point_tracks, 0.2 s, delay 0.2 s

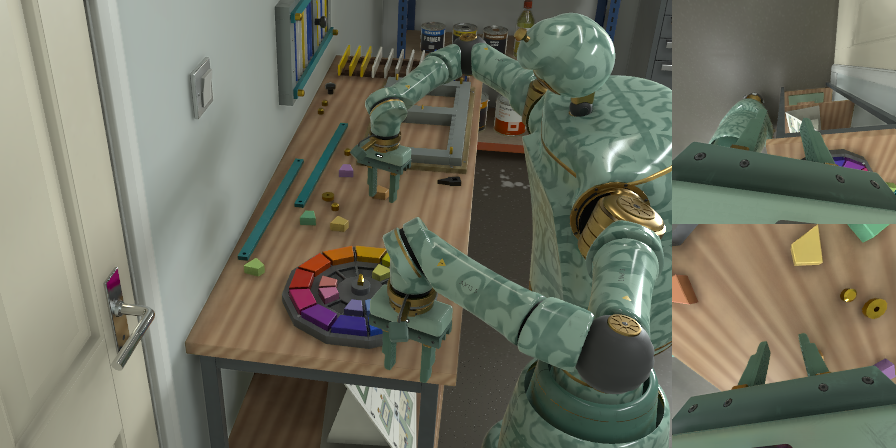R 106 -69 1846, 0 85 53, -85 -28 45, 41. L 108 213 1221, 1 85 53, -87 -26 42, 48. Base. Camera 973, -1 -85 -53
0: (383.7, 144.8, 1.782)
1: (393.8, 196.0, 1.832)
2: (370.1, 188.8, 1.860)
10: (410.3, 301.4, 1.158)
11: (386.6, 357.9, 1.236)
12: (427.6, 372.8, 1.207)
base: (0.000, 0.000, 0.000)

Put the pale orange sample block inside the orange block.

0: (383.0, 134.3, 1.850)
1: (393.1, 183.5, 1.902)
2: (369.8, 177.1, 1.928)
10: (410.2, 301.6, 1.158)
11: (386.5, 358.1, 1.236)
12: (427.5, 373.0, 1.207)
